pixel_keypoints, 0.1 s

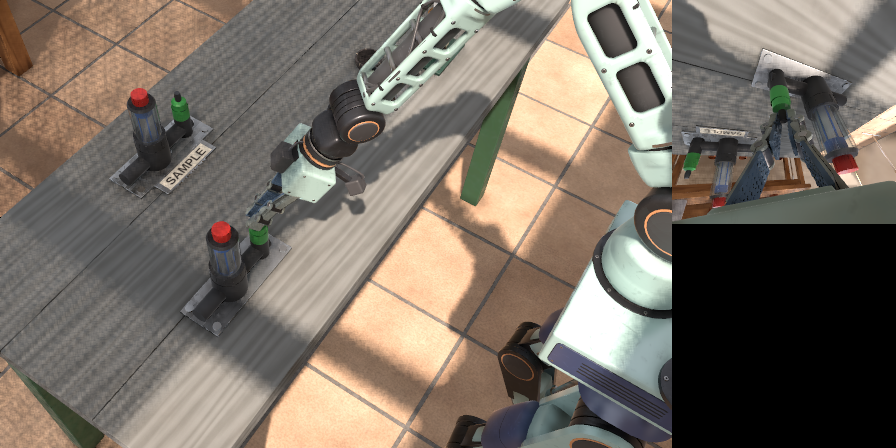R -127 -15 1180, -56 50 66, 7 83 -56, 11. Base. Camera 1882, 4 -57 -82

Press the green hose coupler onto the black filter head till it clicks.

R459437515423489513424504518 B500500500
